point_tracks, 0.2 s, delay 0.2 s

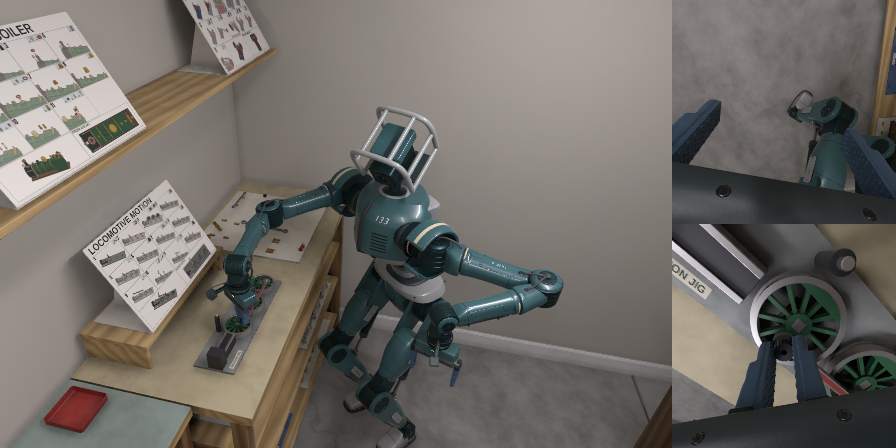R -289 293 1477, -2 84 54, -68 -41 61, 17. L 274 420 1350, -3 84 54, -85 -30 44, 110. Base. Camera 1107, 2 -84 -54
0: (238.5, 287.8, 1.412)
1: (245.3, 320.6, 1.465)
2: (238.6, 314.2, 1.488)
10: (437.5, 341.2, 1.286)
11: (410.5, 361.3, 1.379)
12: (453.4, 381.5, 1.322)
base: (0.000, 0.000, 0.000)

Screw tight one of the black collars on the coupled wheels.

0: (238.4, 287.7, 1.411)
1: (240.4, 320.9, 1.464)
2: (243.5, 313.9, 1.489)
